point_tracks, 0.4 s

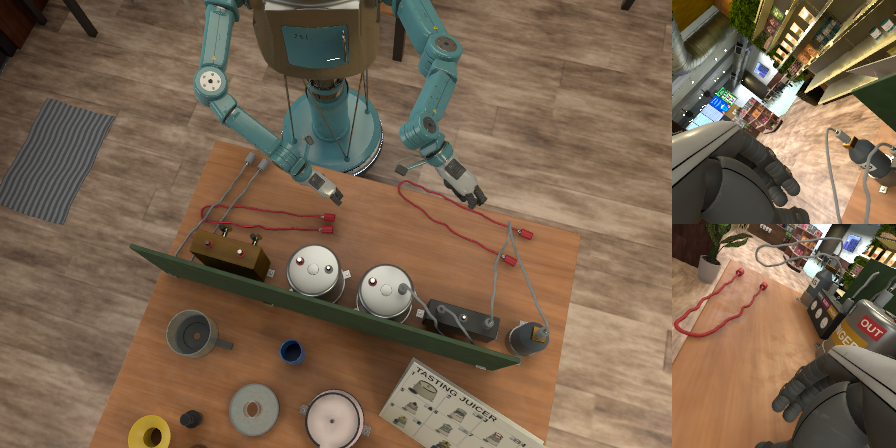R -12 -96 1661, 24 22 94, 72 62 -33, 31, tips 16 24 124, 21 70 125, 5 70 126. L 320 -57 1296, 40 45 80, -63 -50 59, 13, tips 15 -33 124, 21 -60 126, 4 -61 125. Base. Camera 2409, -5 -32 -94
0: (320.6, 180.9, 1.548)
1: (325.1, 187.3, 1.669)
2: (336.9, 197.2, 1.653)
3: (0.016, 0.024, 0.124)
4: (0.021, 0.070, 0.125)
5: (0.005, 0.070, 0.126)
10: (456.2, 173.6, 1.200)
11: (461.5, 196.3, 1.306)
12: (472.1, 202.8, 1.286)
13: (0.015, -0.033, 0.124)
14: (0.021, -0.060, 0.126)
15: (0.004, -0.061, 0.125)
base: (0.000, 0.000, 0.000)

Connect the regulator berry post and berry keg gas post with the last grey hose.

0: (320.4, 180.9, 1.548)
1: (325.0, 187.3, 1.669)
2: (336.8, 197.2, 1.652)
5: (0.005, 0.070, 0.125)
10: (455.9, 173.5, 1.200)
11: (461.3, 196.3, 1.306)
12: (471.9, 202.7, 1.286)
base: (-0.038, -0.117, 0.068)
